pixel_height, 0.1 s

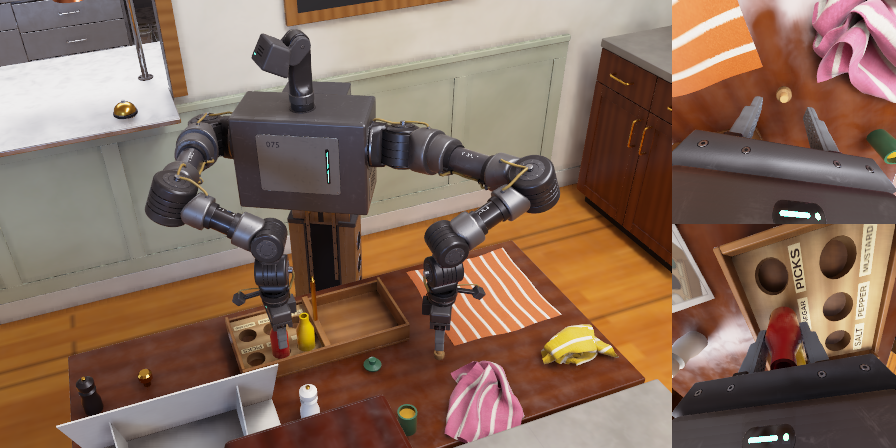R -189 1188 1229, 0 100 0, -32 0 95, 43. L 200 1200 1225, 1 100 0, -19 0 -98, 58. Base. Camera 1272, -3 57 82, 100 4 0

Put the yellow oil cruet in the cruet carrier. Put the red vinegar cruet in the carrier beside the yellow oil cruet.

R279337079500500500496 L439335072 B500500500
